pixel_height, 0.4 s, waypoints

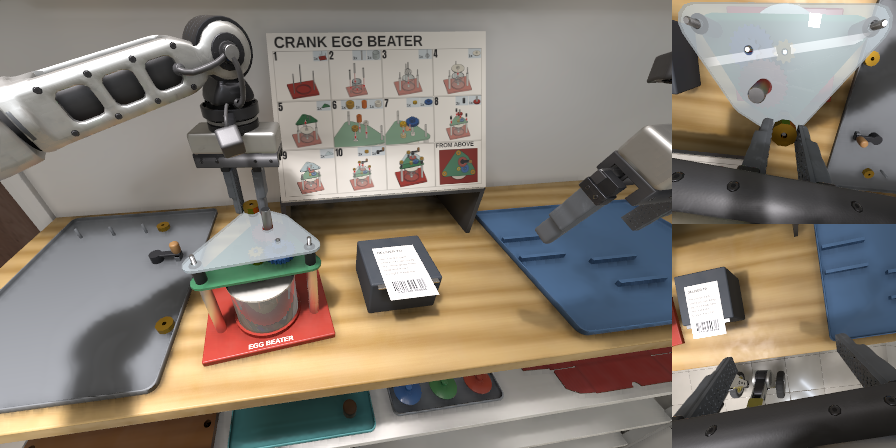R 293 193 255, -7 94 33, 98 0 20, 110. L -133 244 375, 0 100 0, -100 0 -3, 25. Base. Camera 420, 0 60 80, 100 0 0

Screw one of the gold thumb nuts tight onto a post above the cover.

R595223227 L250203177500578500475 B500500500
